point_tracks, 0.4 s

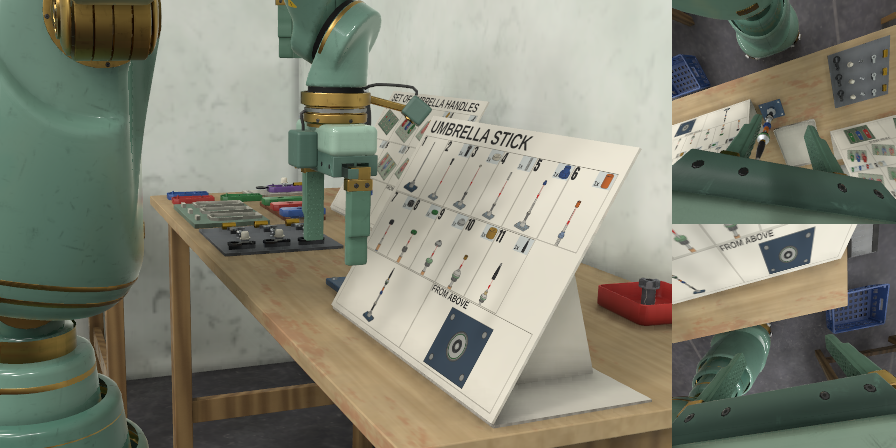R -3 16 900, -2 98 19, 36 19 -91, 110. L -65 -257 1292, -1 98 19, 17 -18 97, 60. Base. Camera 353, 1 -98 -19
0: (334.2, 121.9, 0.876)
1: (311.2, 226.9, 0.959)
2: (356.8, 252.7, 0.840)
10: (290.8, -35.4, 1.269)
11: (296.5, 49.1, 1.330)
12: (284.6, 48.6, 1.253)
base: (0.000, 0.000, 0.000)

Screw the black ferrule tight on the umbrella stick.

done
